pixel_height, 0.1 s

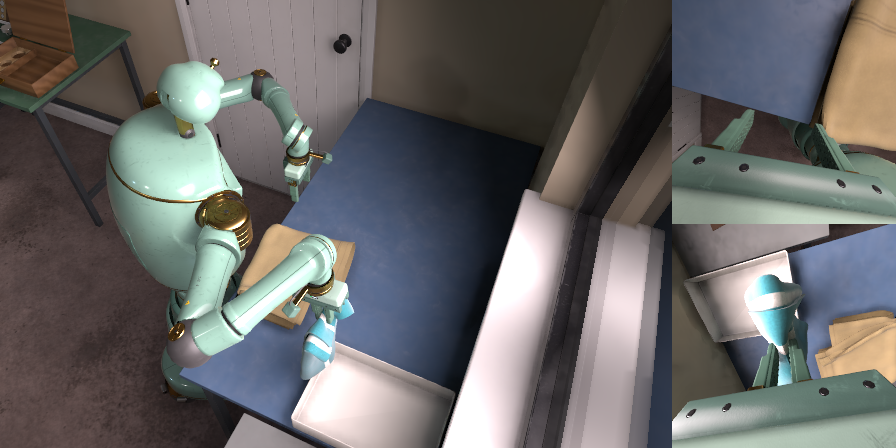R -26 1030 584, 9 100 -4, -91 10 40, 15. L -109 1188 1119, 0 100 -1, -34 0 -94, 81. Base. Camera 1338, 0 77 63, 100 0 0

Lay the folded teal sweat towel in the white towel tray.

R323314308500500500496 L300187150 B496497500
